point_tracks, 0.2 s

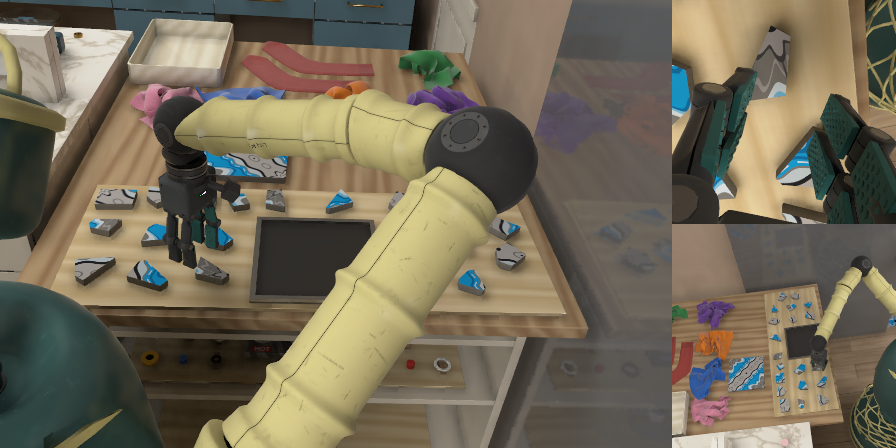R -243 36 1098, -6 80 60, -46 51 -73, 50. Base. Camera 1615, 6 -79 -60
0: (187.7, 185.8, 1.026)
1: (205.3, 233.7, 1.123)
2: (180.0, 255.4, 1.073)
base: (0.000, 0.000, 0.000)

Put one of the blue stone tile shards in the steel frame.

0: (199.0, 195.4, 1.043)
1: (217.5, 242.9, 1.139)
2: (188.5, 262.3, 1.092)
